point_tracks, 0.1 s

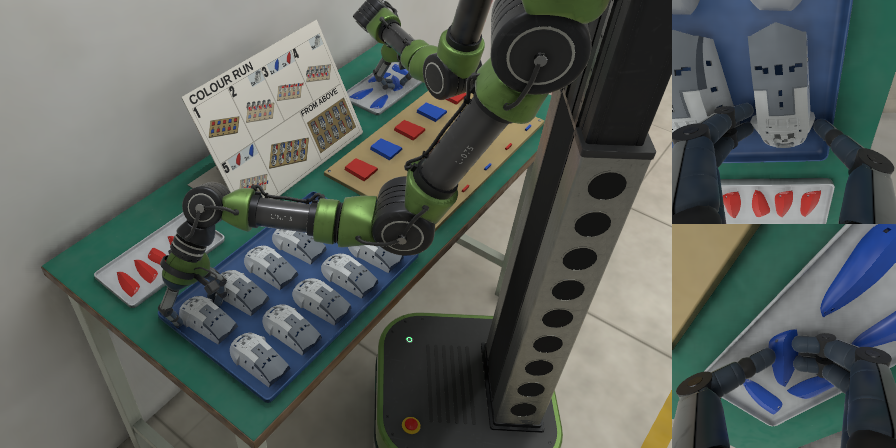R 168 -382 1875, 4 70 72, -98 17 -12, 16, tips 0 -17 130, 12 16 130, -12 16 131. L -269 162 1304, 3 73 69, -73 48 -48, 67, tips 0 42 145, 12 -42 147, -12 -41 147. Base. Camera 1050, 0 -71 -70
0: (397.0, 46.6, 1.789)
1: (402.0, 83.9, 1.877)
2: (389.4, 85.8, 1.873)
3: (0.000, -0.017, 0.130)
4: (0.012, 0.016, 0.130)
5: (-0.012, 0.016, 0.131)
10: (184.1, 264.6, 1.221)
11: (176.3, 319.6, 1.283)
12: (213.7, 295.1, 1.324)
13: (0.000, 0.042, 0.145)
14: (0.012, -0.042, 0.147)
15: (-0.012, -0.041, 0.147)
base: (0.000, 0.000, 0.000)

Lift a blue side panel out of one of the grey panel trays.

0: (399.6, 46.1, 1.794)
1: (404.1, 82.9, 1.884)
2: (392.1, 85.6, 1.877)
3: (0.000, -0.017, 0.129)
4: (0.012, 0.016, 0.131)
10: (184.1, 264.4, 1.221)
11: (176.2, 319.5, 1.283)
12: (213.8, 294.9, 1.325)
13: (0.000, 0.043, 0.145)
15: (-0.012, -0.042, 0.147)
